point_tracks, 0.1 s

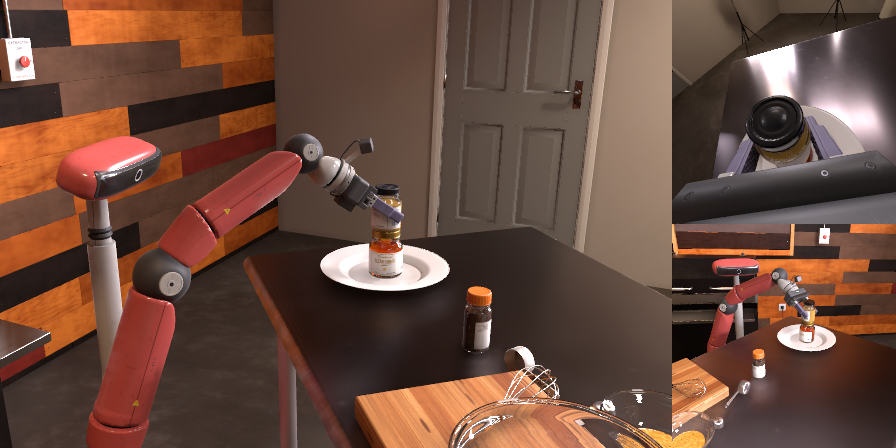R 112 -26 1359, 78 49 39, 27 30 -92, 59. Camera 1422, 0 -95 -31
0: (344.0, 180.5, 1.313)
1: (383.0, 205.2, 1.396)
2: (396.4, 216.0, 1.323)

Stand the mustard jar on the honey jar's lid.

0: (344.1, 180.4, 1.312)
1: (379.9, 202.7, 1.413)
2: (400.1, 218.9, 1.305)
